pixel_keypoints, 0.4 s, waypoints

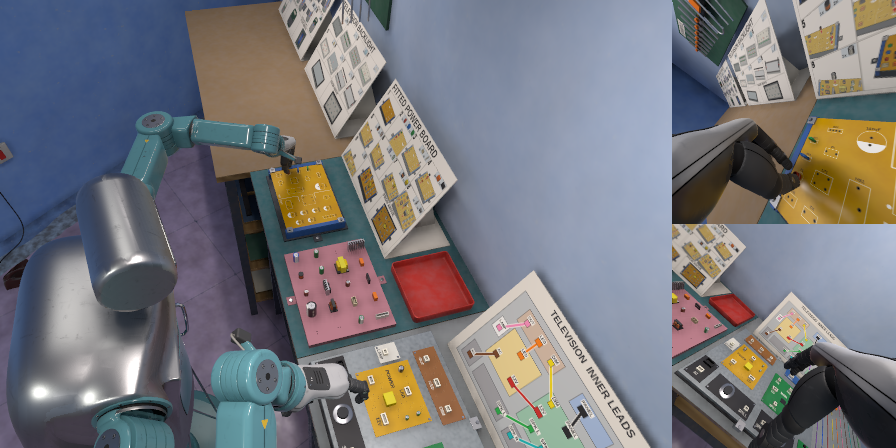R -22 287 799, -3 65 76, 96 -19 20, 96, tips 15 -12 123, 21 106 124, 4 106 125. L -142 -170 1454, -2 61 79, -24 77 -60, 2, tips 15 -34 125, 16 -59 126, 7 -44 73. Base. Camera 1916, 3 -65 -76

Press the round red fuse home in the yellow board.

R487716501 L449368502451417503452412500t500492500i501509499m500500501 B500500500
